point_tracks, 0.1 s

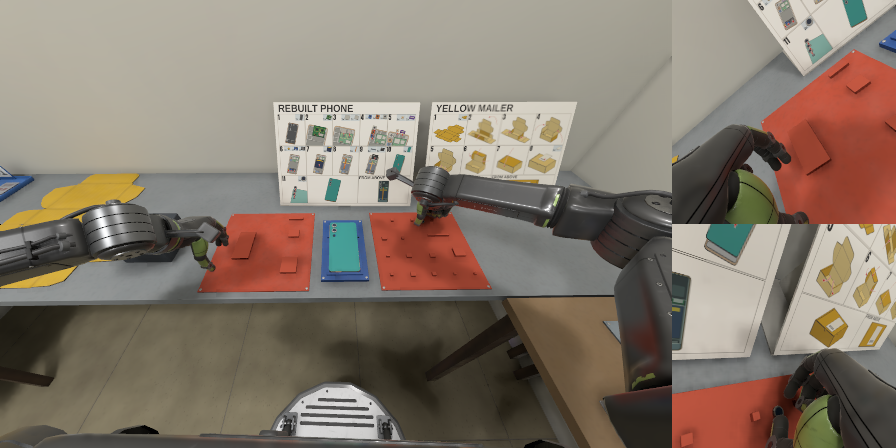R 261 -13 672, 1 68 73, 67 -55 50, 11, tips 18 29 106, 18 65 108, 7 44 74, -10 40 66, -21 39 60. L -278 68 520, 1 69 73, 2 73 -69, 54, tips 15 -13 125, 23 -82 126, 7 -81 125, -10 -41 66, -22 -39 60. Base. Camera 486, 0 -69 -73
0: (434.3, 186.7, 0.584)
1: (419.4, 221.5, 0.664)
2: (424.3, 216.0, 0.680)
3: (0.018, 0.029, 0.106)
4: (0.018, 0.065, 0.108)
5: (0.007, 0.044, 0.074)
6: (-0.010, 0.040, 0.066)
7: (-0.021, 0.039, 0.060)
10: (190.6, 215.7, 0.433)
11: (209.2, 266.2, 0.494)
12: (220.5, 240.1, 0.545)
13: (0.015, -0.013, 0.125)
14: (0.023, -0.082, 0.126)
15: (0.007, -0.081, 0.125)
16: (-0.010, -0.041, 0.066)
17: (-0.022, -0.039, 0.060)
base: (0.000, 0.000, 0.000)

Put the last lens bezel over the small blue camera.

0: (433.2, 189.6, 0.590)
1: (418.6, 223.6, 0.671)
2: (423.4, 218.2, 0.686)
4: (0.018, 0.064, 0.108)
7: (-0.022, 0.039, 0.059)
10: (190.6, 215.7, 0.433)
11: (209.2, 266.1, 0.494)
12: (220.4, 240.1, 0.545)
14: (0.023, -0.081, 0.126)
15: (0.007, -0.082, 0.125)
17: (-0.021, -0.039, 0.060)
